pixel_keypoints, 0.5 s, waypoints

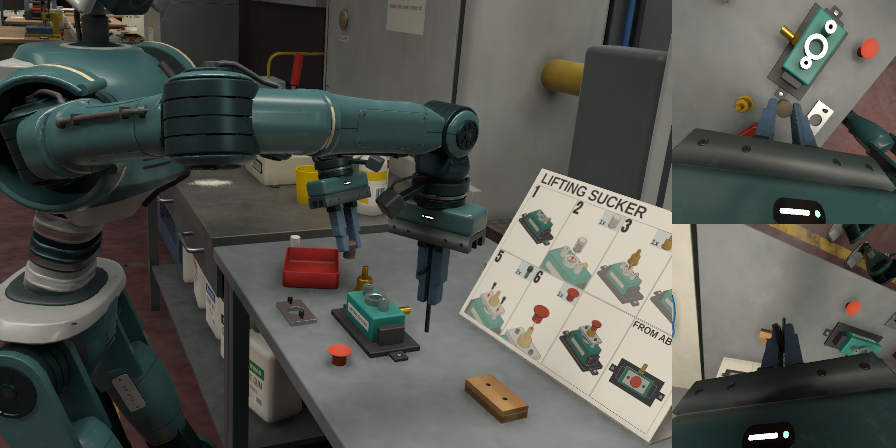R 119 87 897, -5 95 32, -81 -23 55, 4. L 23 35 1265, 18 98 8, -71 19 -67, 20. Base. Camera 547, 5 -95 -31

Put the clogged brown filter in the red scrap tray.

R601465500599604501585597499 L471426614472516615482515599 B500500500
